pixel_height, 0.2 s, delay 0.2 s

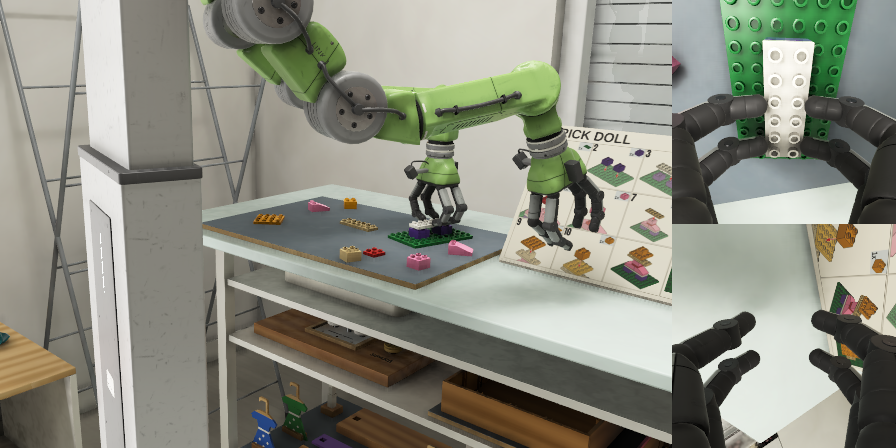R 396 294 1116, 38 92 14, 81 -40 43, 44, tips 18 -30 147, 18 30 146, -18 30 146, -18 -30 146. L 222 374 1464, -1 100 1, -55 -1 84, 26, tips 18 22 130, 18 -20 130, -18 -20 130, -18 21 130. Base. Camera 416, 0 25 97, 100 -2 0

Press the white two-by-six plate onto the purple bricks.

R571231122500500500501t500500500i500500500m500500500r500500500 L434224041500500500485t500495497i500510495m500510495r500489495 B500500500
